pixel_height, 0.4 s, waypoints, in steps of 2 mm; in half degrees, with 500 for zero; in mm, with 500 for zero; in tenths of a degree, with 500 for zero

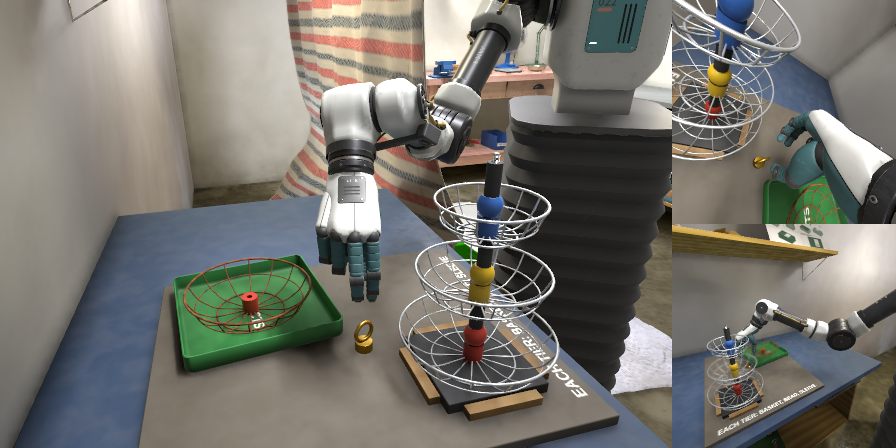R 31 309 519, 2 100 0, -6 0 -100, 35, tips 14 22 124, 24 71 126, 7 72 125, -10 41 66, -21 40 60. Base. Camera 1290, -1 40 92, 100 2 0

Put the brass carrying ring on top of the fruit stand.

R362324457501489503499t500500500i499500500l499500500 B500500500
